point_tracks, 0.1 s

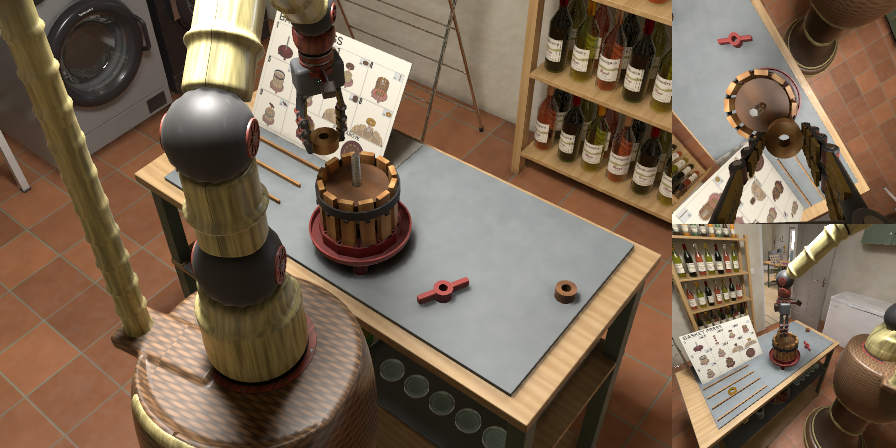R -24 -176 1615, 6 70 71, -95 27 -18, 56. Base. Camera 1315, -7 -70 -71
0: (318.0, 84.8, 1.529)
1: (340.7, 129.7, 1.621)
2: (304.6, 139.1, 1.608)
base: (0.000, 0.000, 0.000)

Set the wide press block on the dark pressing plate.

0: (342.1, 83.2, 1.509)
1: (362.0, 129.5, 1.600)
2: (330.2, 138.0, 1.588)
